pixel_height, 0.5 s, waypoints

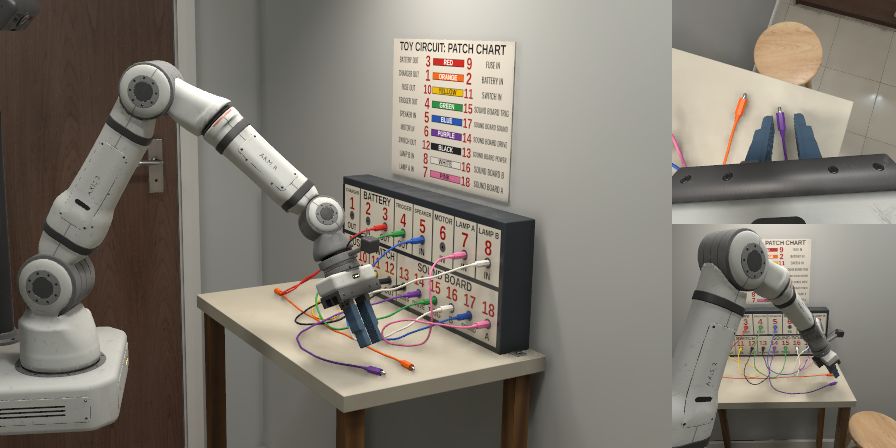R 61 526 1576, 38 87 -32, -63 0 -77, 22. Base. Camera 592, 0 20 98, 100 -1 0

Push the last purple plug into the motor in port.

R372358027500496500500 B500500500
